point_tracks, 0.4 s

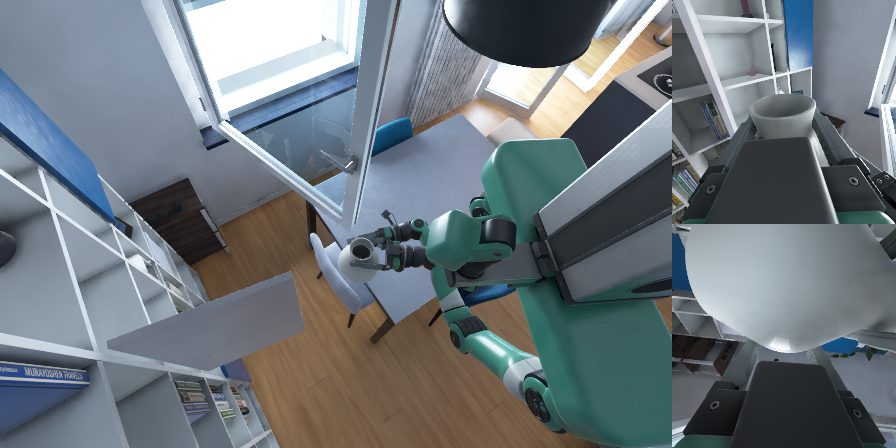R 49 72 1156, -97 23 -10, -1 -44 -90, 60. L 57 86 1051, -100 -8 4, 9 -88 47, 70. Base. Camera 2310, 4 -45 -89
0: (382.9, 236.0, 1.168)
1: (349.0, 248.5, 1.192)
2: (349.6, 239.5, 1.120)
10: (392.3, 254.1, 1.046)
11: (354.5, 237.6, 1.072)
12: (352.5, 264.3, 1.029)
base: (0.000, 0.000, 0.000)

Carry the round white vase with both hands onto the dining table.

0: (383.0, 236.0, 1.167)
1: (349.1, 248.5, 1.190)
2: (349.7, 239.4, 1.120)
10: (392.6, 253.2, 1.045)
11: (354.7, 237.8, 1.068)
12: (352.8, 261.9, 1.031)
base: (-0.036, -0.055, -0.149)
